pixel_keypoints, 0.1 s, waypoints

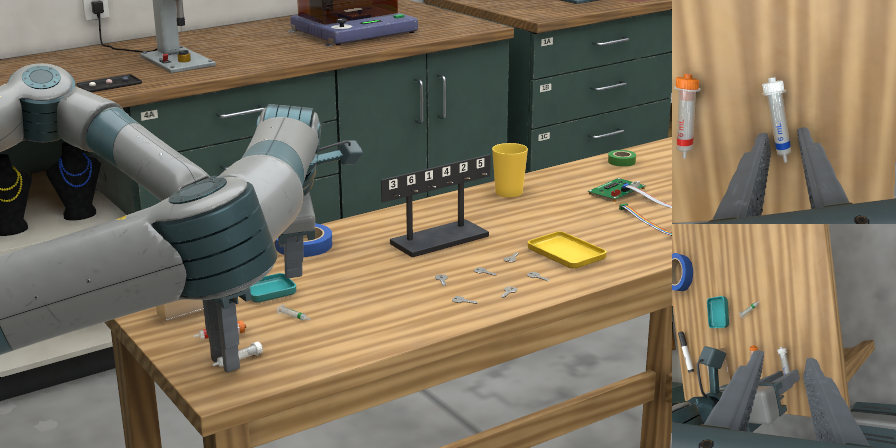R -65 43 1595, -2 59 80, 19 79 -58, 44. L -173 208 1747, 6 92 39, 55 30 -78, 30. Camera 857, -4 -93 -38

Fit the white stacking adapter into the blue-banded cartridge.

R453467500 L380576497398691493379670498
